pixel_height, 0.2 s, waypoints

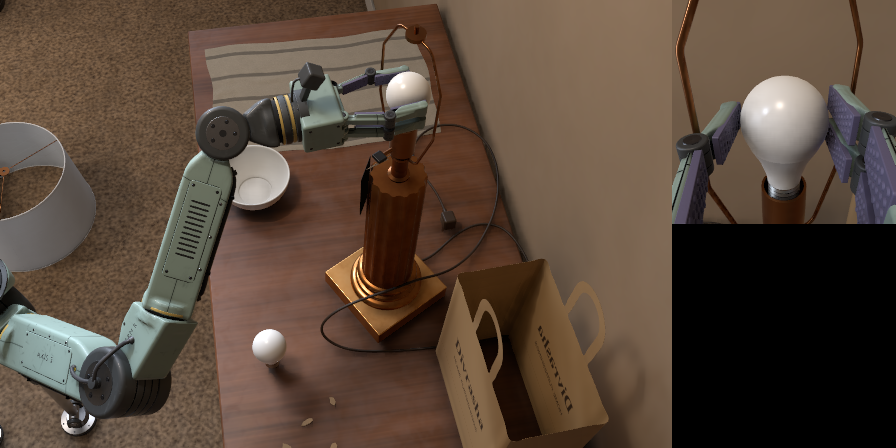R 94 777 685, 97 -1 25, 25 0 -97, 63. Camera 1338, 0 85 53, 100 0 0

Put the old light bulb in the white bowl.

R405095561500491501487
